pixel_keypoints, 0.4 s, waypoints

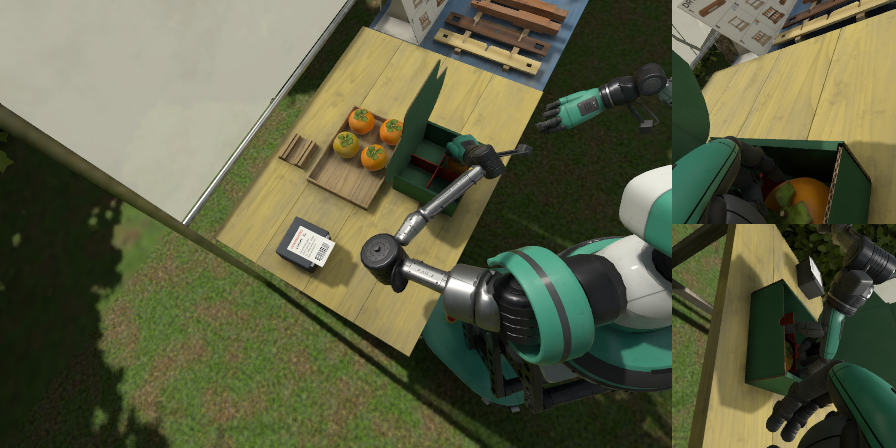R 575 -269 960, -18 -5 98, -88 45 -14, 9, tips 15 35 124, 24 59 126, 6 59 126, -10 40 66, -21 39 59. L 372 -187 1036, 12 29 95, 20 93 -31, 52, tips 16 -1 124, 15 -93 126, 6 -44 71, -10 -41 61, -22 -39 55. Base. Camera 1809, -10 -33 -94

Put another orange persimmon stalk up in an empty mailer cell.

R747334500712349499706354501t500501500i500500500m500500500r500500500l500500500 L646311330637364359632329349t500500500i500500500m500500503r500501504l500500504 B500500500
